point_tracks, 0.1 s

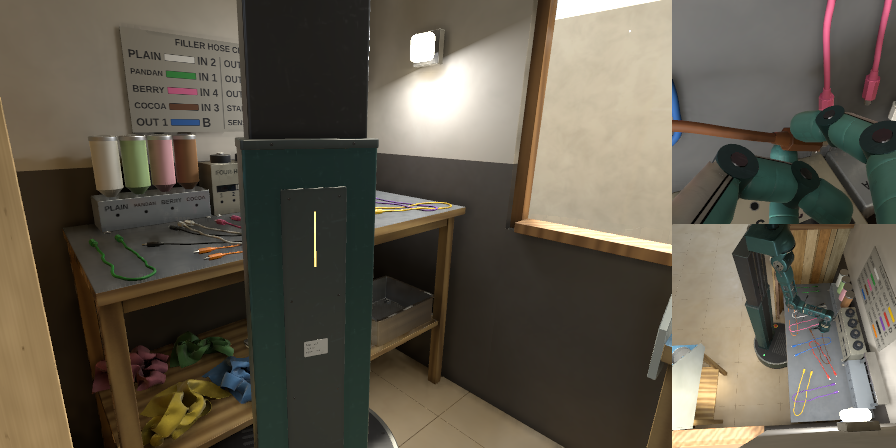R -231 -84 1221, -45 89 10, -85 -38 -37, 22, tips 0 29 107, 12 7 150, -13 7 150. Base. Camera 298, 1 -97 -25
0: (279.0, 163.0, 1.209)
1: (268.9, 199.6, 1.228)
2: (256.8, 194.2, 1.213)
3: (0.000, 0.029, 0.107)
4: (0.012, 0.007, 0.150)
5: (-0.013, 0.007, 0.150)
base: (0.000, 0.000, 0.000)

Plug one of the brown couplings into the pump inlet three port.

0: (277.2, 162.4, 1.201)
1: (264.9, 197.4, 1.231)
2: (257.2, 193.4, 1.229)
4: (-0.010, -0.006, 0.134)
5: (0.009, -0.006, 0.135)
